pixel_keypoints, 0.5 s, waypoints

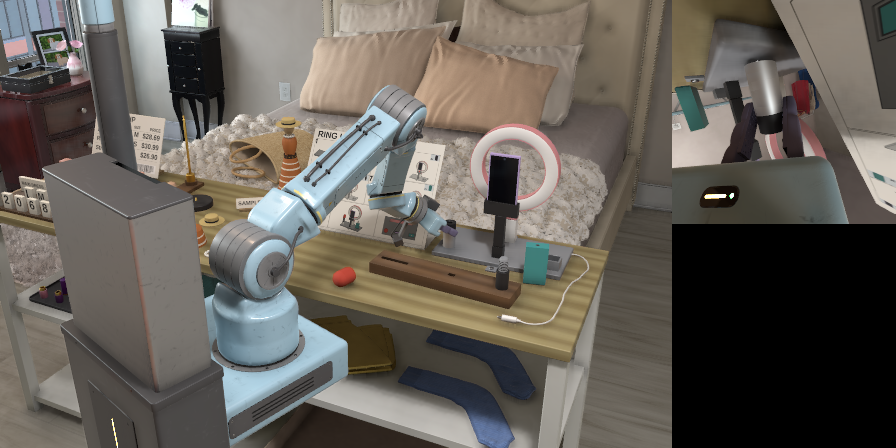R 271 6 1793, 80 39 46, -30 -39 87, 29. Base. Camera 827, -2 -91 -42

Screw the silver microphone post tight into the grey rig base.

R571471508613510498606495504 B500500500
